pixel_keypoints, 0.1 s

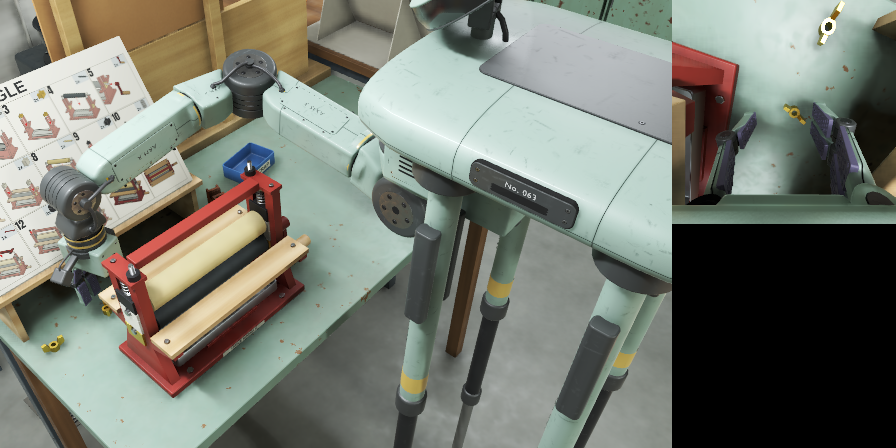R -411 134 1160, 0 74 67, -92 -26 28, 70. Base. Camera 928, 0 -74 -67

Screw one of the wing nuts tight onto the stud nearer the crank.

R257541503295621504253602501
